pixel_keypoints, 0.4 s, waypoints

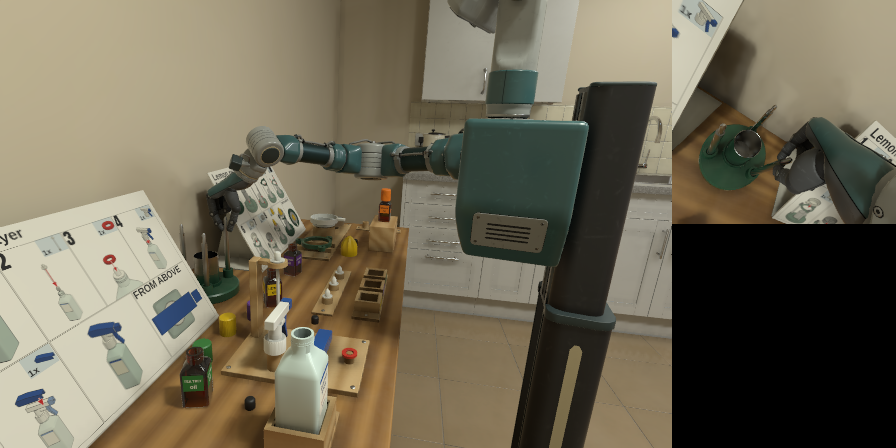R -271 5 941, -3 96 28, -97 -10 24, 2, tips 15 33 124, 16 55 125, 7 45 63, -10 42 56, -22 42 51. Base. Camera 420, 3 -96 -27

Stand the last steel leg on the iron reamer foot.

R386435503391508504387507502t502512496i502489496m500500500r500500501l501500500 B500500500
